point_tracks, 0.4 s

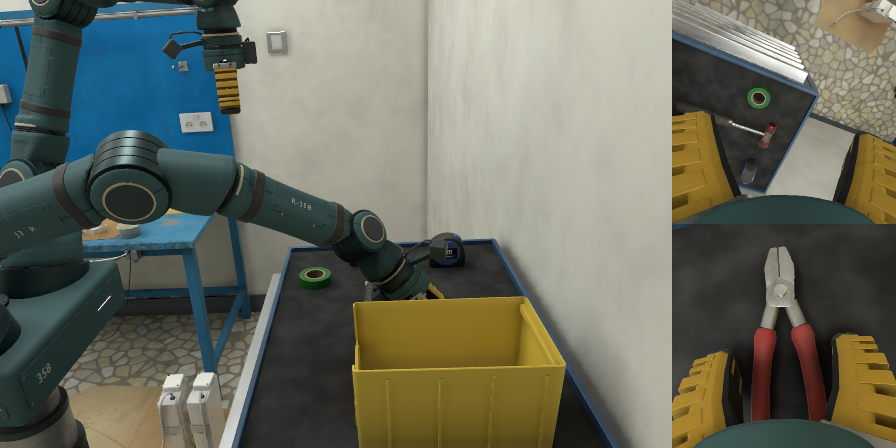R 169 155 861, 69 69 22, -9 38 -92, 61. L -189 -211 936, 6 92 38, -20 -36 91, 77. Camera 499, -6 -92 -38
0: (389.3, 268.3, 0.834)
1: (435.7, 304.5, 0.898)
2: (440.3, 331.6, 0.823)
10: (219.7, 33.4, 0.890)
11: (228.9, 100.6, 0.980)
12: (229.6, 109.1, 0.892)

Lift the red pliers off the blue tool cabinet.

0: (392.8, 267.1, 0.833)
1: (438.3, 304.4, 0.896)
2: (442.5, 331.3, 0.823)
10: (219.6, 33.3, 0.890)
11: (228.8, 100.6, 0.980)
12: (229.6, 109.1, 0.892)
